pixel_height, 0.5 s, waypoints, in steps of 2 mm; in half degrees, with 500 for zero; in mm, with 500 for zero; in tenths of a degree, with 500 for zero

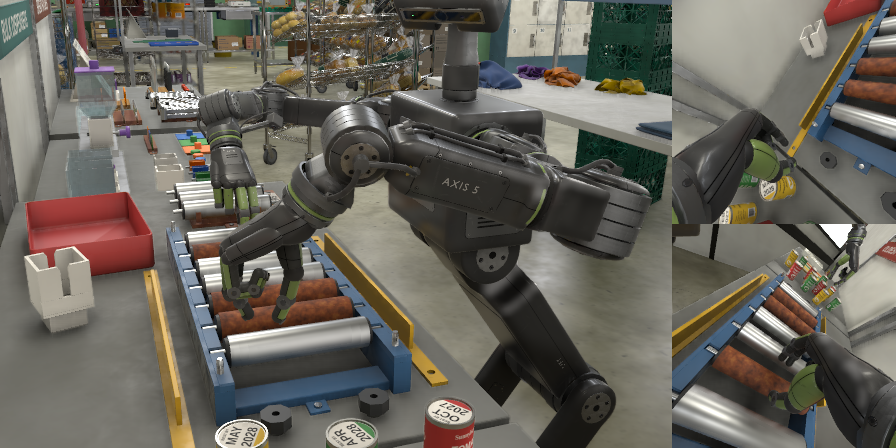R -165 412 1220, 3 100 -5, 31 -6 -95, 48, tips 15 15 124, 24 79 125, 6 78 125, -10 40 66, -21 39 59. L -81 343 713, 0 100 0, 98 1 -20, 10, tips 15 -29 124, 15 -64 125, 6 -44 74, -10 -41 66, -22 -39 60. Base. Camera 1457, 0 32 95, 100 0 0

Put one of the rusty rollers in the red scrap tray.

R246248497500500500500t500500500i500500500m500500500r500500500l500500500 L261309557500500500499t500500500i500500500m500500500r500500499l500500500 B500500500
